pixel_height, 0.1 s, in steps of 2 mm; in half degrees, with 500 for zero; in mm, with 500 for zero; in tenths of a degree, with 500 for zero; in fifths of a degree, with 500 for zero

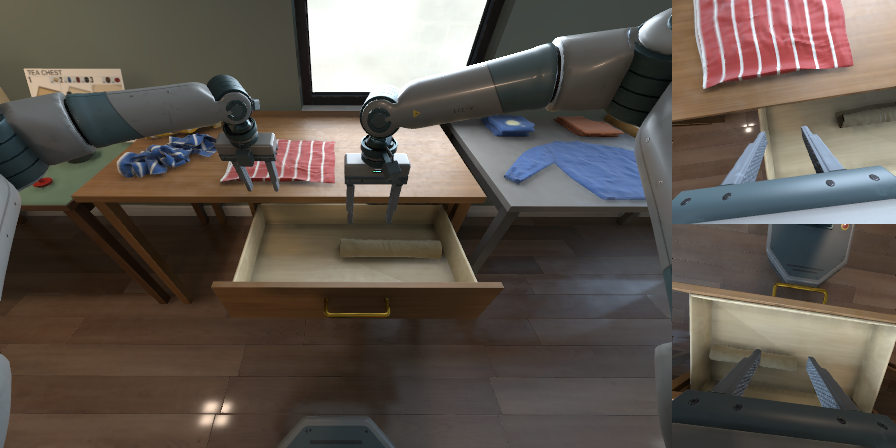R 83 432 450, 0 100 2, -100 0 1, 84. L -206 429 576, 0 97 24, 100 0 -1, 64. Base. Head 0 45. Camera 1328, 0 71 70, 100 0 0

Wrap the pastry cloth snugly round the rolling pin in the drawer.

R377220436510500500524 L262185450 E500499
